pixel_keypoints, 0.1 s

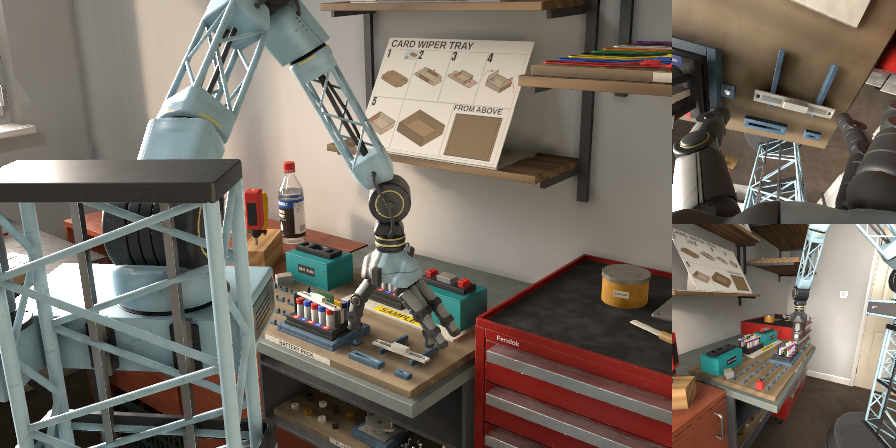R 112 214 1590, 3 95 30, 85 14 -51, 148, tips 0 -87 176, 30 124 157, 0 84 178, -30 125 157. Base. Camera 1633, -4 -95 -31

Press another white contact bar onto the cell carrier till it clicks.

R559579497530646503594676491t500500500i500500500m500500500r500500500 B500500500
